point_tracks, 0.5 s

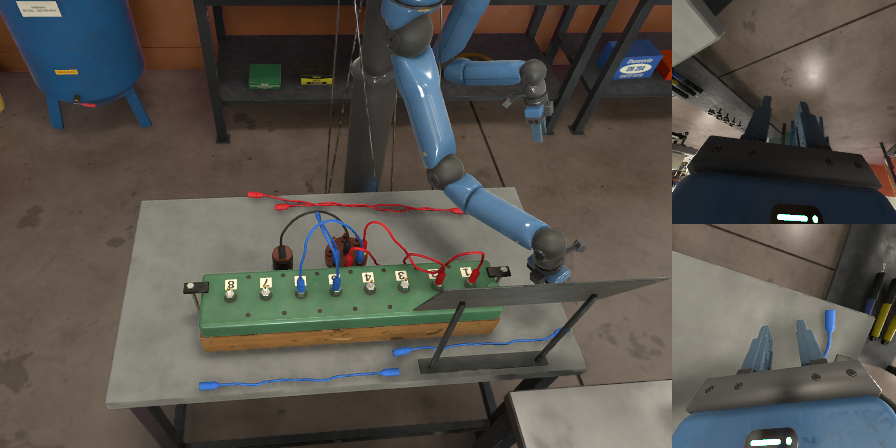R 558 164 1356, 31 53 79, 52 60 -61, 36. L 660 -290 1664, 33 73 60, 48 -68 56, 36. Base. Camera 2038, 5 -61 -79
0: (547.3, 263.8, 1.261)
1: (538.3, 278.1, 1.373)
2: (554.5, 292.3, 1.339)
10: (535.0, 101.3, 1.591)
11: (540.7, 128.5, 1.679)
12: (536.2, 138.5, 1.648)
base: (0.000, 0.000, 0.000)

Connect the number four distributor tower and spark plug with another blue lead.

0: (553.8, 288.0, 1.252)
1: (561.6, 304.3, 1.345)
2: (569.3, 321.9, 1.304)
10: (535.1, 101.2, 1.591)
11: (540.8, 128.4, 1.679)
12: (536.3, 138.4, 1.648)
